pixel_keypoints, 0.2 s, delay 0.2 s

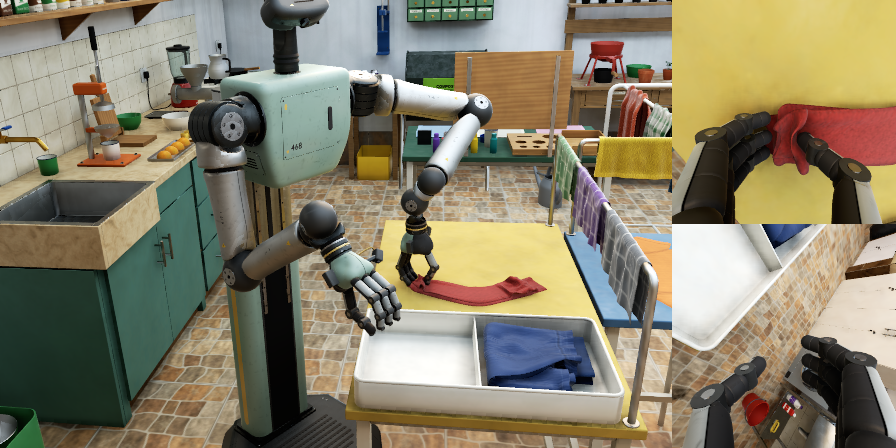R 81 190 1249, 50 85 -16, 51 -44 -74, 40, tips 0 -30 145, 23 28 147, 0 28 147, -23 28 147. L 239 157 1855, 9 93 34, 84 11 -53, 28, tips 0 24 145, 23 -24 146, 0 -21 147, -23 -23 146. Base. Camera 869, -4 -93 -37

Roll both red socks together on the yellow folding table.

R510565500533651498548638502t500500500i500500500m500500500r500500500 L581523498589581500578579496t500492500i500506500m500508500r500506500 B500500500
